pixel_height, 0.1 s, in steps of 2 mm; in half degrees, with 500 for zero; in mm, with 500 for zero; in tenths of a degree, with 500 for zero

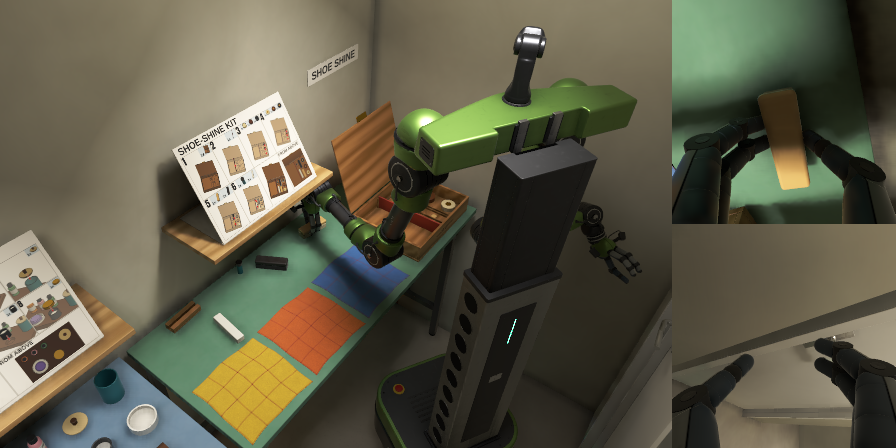R 956 1263 1208, 51 29 -81, -12 -91 -40, 66, tips 0 -42 145, 12 41 147, -12 41 146. L -91 1368 1560, -3 100 -1, -44 0 90, 33, tips 0 27 145, 12 -27 146, -12 -20 146. Base. Camera 2240, 0 66 75, 100 0 0

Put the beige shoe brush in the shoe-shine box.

R628274488t500499500i500500500m500500500 L310225436500500500485t500487497i500509498m500513496 B500500500
